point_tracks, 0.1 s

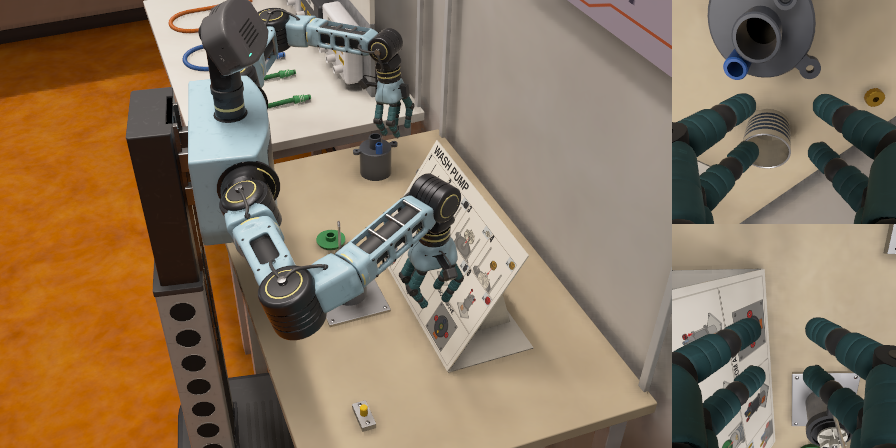R 177 127 1547, 4 78 63, -95 22 -21, 27, tips 19 -22 131, 19 21 131, -19 21 131, -19 -21 131. L 152 -247 2114, 15 82 55, 56 -53 64, 35, tips 19 26 131, 19 -25 131, -19 -26 131, -19 25 131. Base. Camera 1277, -4 -78 -62
0: (431.9, 242.1, 1.472)
1: (441.5, 288.3, 1.552)
2: (418.1, 294.3, 1.542)
3: (0.019, -0.022, 0.131)
4: (0.019, 0.021, 0.131)
5: (-0.019, 0.021, 0.131)
6: (-0.019, -0.021, 0.131)
10: (389.3, 82.8, 2.048)
11: (400.3, 121.1, 2.131)
12: (389.3, 130.9, 2.096)
13: (0.019, 0.026, 0.131)
14: (0.019, -0.025, 0.131)
15: (-0.019, -0.026, 0.131)
16: (-0.019, 0.025, 0.131)
base: (0.000, 0.000, 0.000)

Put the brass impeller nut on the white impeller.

0: (431.9, 242.5, 1.473)
1: (441.6, 288.7, 1.553)
2: (418.0, 294.7, 1.543)
4: (0.019, 0.022, 0.131)
10: (398.4, 87.0, 2.077)
11: (410.0, 122.8, 2.164)
12: (404.5, 133.8, 2.124)
14: (0.019, -0.026, 0.131)
